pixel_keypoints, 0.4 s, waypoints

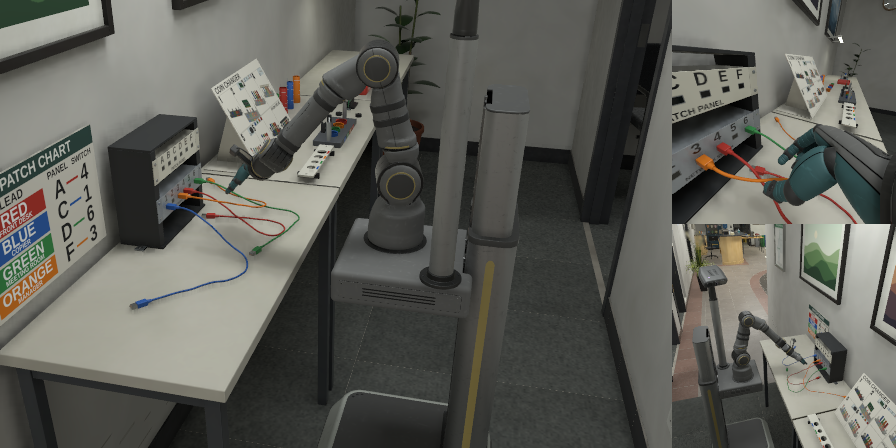R -266 -94 1716, -69 62 37, 9 -44 89, 15, tips 12 20 105, 13 59 105, 5 37 62. Base. Camera 797, 2 -90 -44

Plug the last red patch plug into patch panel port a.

R420411556391462554393456549t500500500i500500500m500500500
